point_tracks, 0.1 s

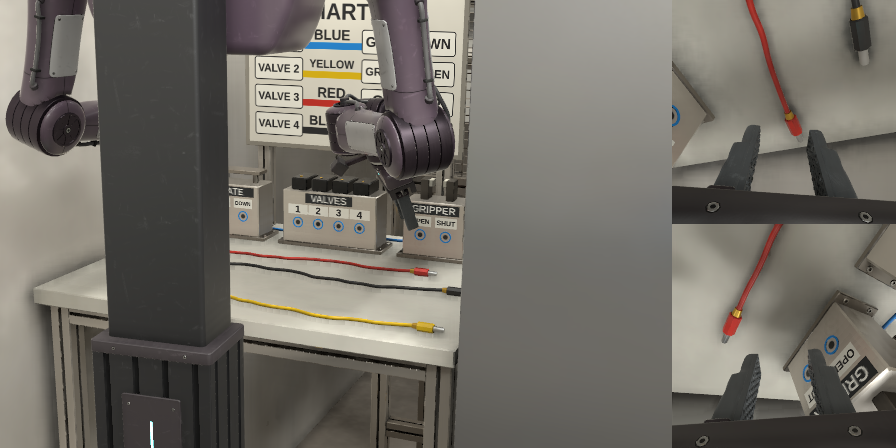R 131 -13 1658, 32 82 49, -20 -44 87, 38. L -310 -33 1794, -17 84 52, -74 24 -63, 38. Base. Camera 478, 1 -97 -24
0: (388.0, 160.3, 1.600)
1: (411.2, 223.0, 1.633)
2: (402.5, 209.2, 1.683)
10: (183.6, 153.3, 1.732)
11: (166.2, 209.9, 1.776)
12: (190.8, 203.1, 1.812)
base: (0.000, 0.000, 0.000)

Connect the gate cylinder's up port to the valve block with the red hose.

0: (387.8, 164.2, 1.608)
1: (409.5, 228.7, 1.630)
2: (405.4, 215.9, 1.683)
10: (184.8, 156.2, 1.748)
11: (165.1, 213.3, 1.783)
12: (186.9, 206.6, 1.826)
